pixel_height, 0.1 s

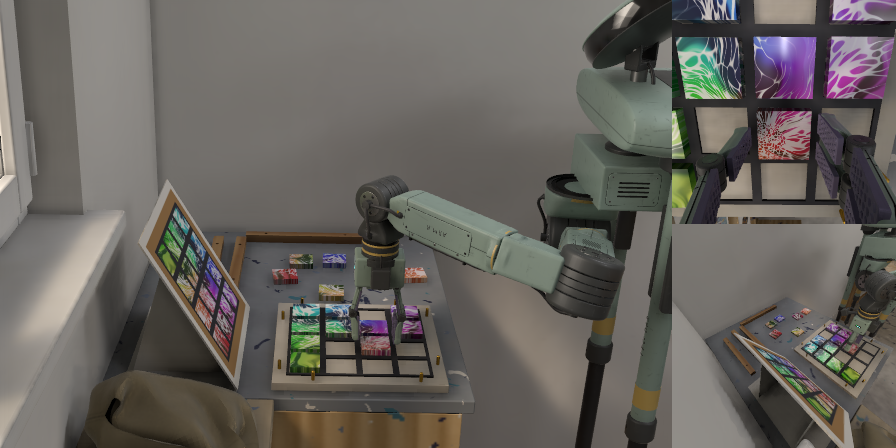R 93 791 1481, 0 100 0, 100 0 2, 58. Base. Camera 847, 1 37 93, 100 -3 0

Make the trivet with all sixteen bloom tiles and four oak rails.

R372317065500500500500 B500500500
